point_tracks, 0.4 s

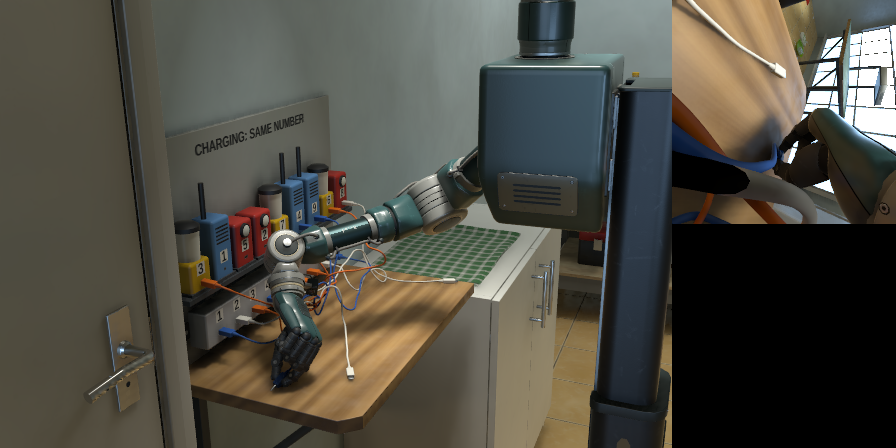R -93 261 1241, -44 88 -16, 77 28 -58, 1, tips 15 35 123, 16 58 125, 7 44 67, -10 40 59, -21 39 53. Base. Camera 625, -3 -96 -29
0: (312.0, 312.0, 1.260)
1: (276.6, 372.8, 1.247)
2: (285.4, 377.6, 1.235)
3: (0.015, 0.035, 0.123)
4: (0.016, 0.058, 0.125)
5: (0.007, 0.044, 0.067)
6: (-0.010, 0.040, 0.059)
7: (-0.021, 0.039, 0.053)
base: (0.000, 0.000, 0.000)

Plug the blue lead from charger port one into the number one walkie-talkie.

0: (312.0, 311.9, 1.260)
1: (276.6, 372.8, 1.246)
2: (285.3, 377.6, 1.235)
3: (0.016, 0.044, 0.121)
4: (0.018, 0.048, 0.121)
5: (0.007, 0.045, 0.063)
6: (-0.010, 0.041, 0.057)
7: (-0.021, 0.040, 0.052)
